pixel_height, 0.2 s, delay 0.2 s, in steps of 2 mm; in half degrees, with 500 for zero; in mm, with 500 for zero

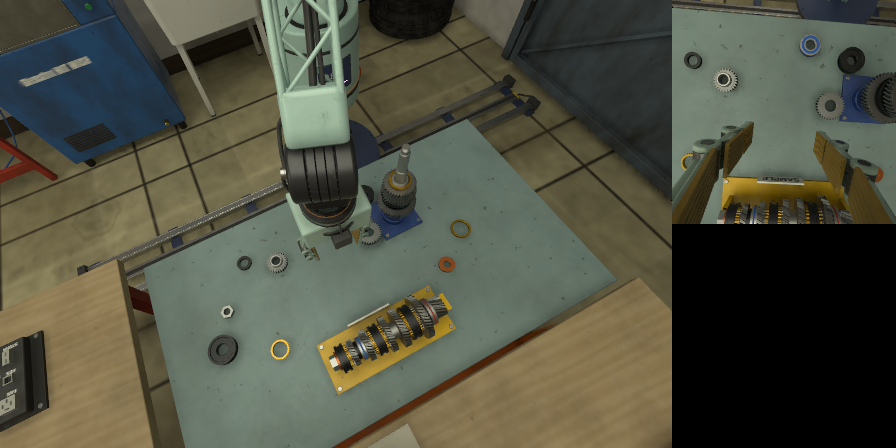R -51 681 281, -2 99 10, 92 -2 38, 92. Camera 1618, -7 90 44, 100 7 0

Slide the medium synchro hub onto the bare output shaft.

R301269455504502503500
